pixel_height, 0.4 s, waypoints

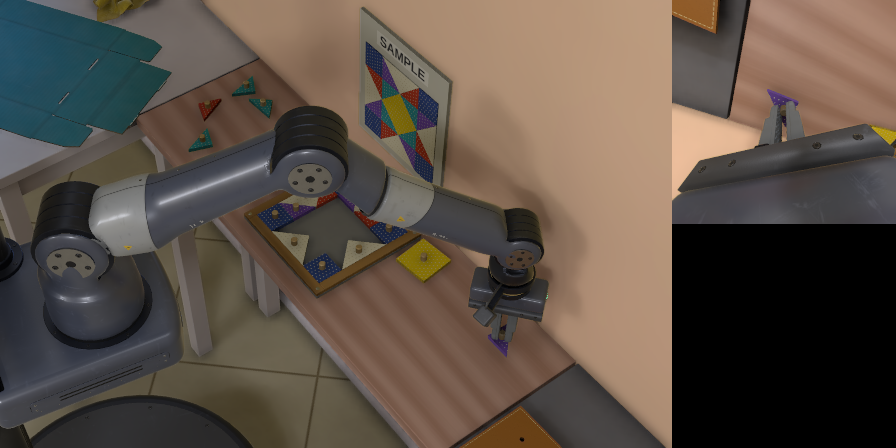R 245 1436 1019, 1 100 -1, -96 1 27, 9. Base. Camera 1496, -1 76 65, 100 1 0

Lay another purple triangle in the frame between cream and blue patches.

R461294065501549501491 B500500500
